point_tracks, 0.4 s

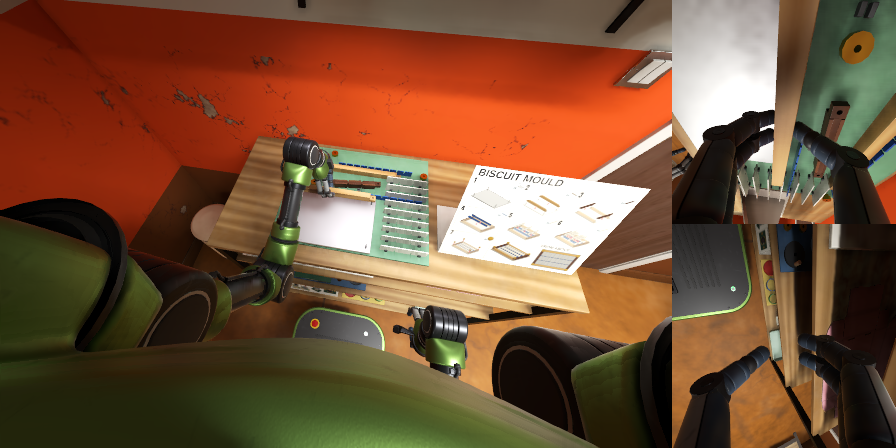R 246 316 718, 7 10 99, 16 -98 8, 31, tips 0 -25 145, 12 24 147, -12 24 147. L -21 -122 796, 25 54 80, 18 -84 51, 14, tips 0 16 144, 12 -15 147, -12 -15 147. Base. Camera 1543, 0 -46 -89
0: (423.9, 336.9, 0.599)
1: (410.6, 329.8, 0.716)
2: (412.7, 313.5, 0.720)
3: (0.000, -0.025, 0.145)
4: (0.012, 0.024, 0.147)
5: (-0.012, 0.024, 0.147)
10: (318.7, 163.1, 0.700)
11: (329.9, 185.1, 0.805)
12: (328.0, 192.3, 0.788)
13: (0.000, 0.016, 0.144)
14: (0.012, -0.015, 0.147)
15: (-0.012, -0.015, 0.147)
base: (0.000, 0.000, 0.000)

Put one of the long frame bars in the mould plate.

0: (423.9, 337.0, 0.599)
1: (410.7, 329.9, 0.716)
2: (412.8, 313.6, 0.720)
10: (319.2, 164.5, 0.706)
11: (329.9, 187.6, 0.808)
12: (328.8, 191.9, 0.797)
13: (0.000, -0.008, 0.133)
14: (0.012, 0.007, 0.137)
15: (-0.012, 0.007, 0.137)
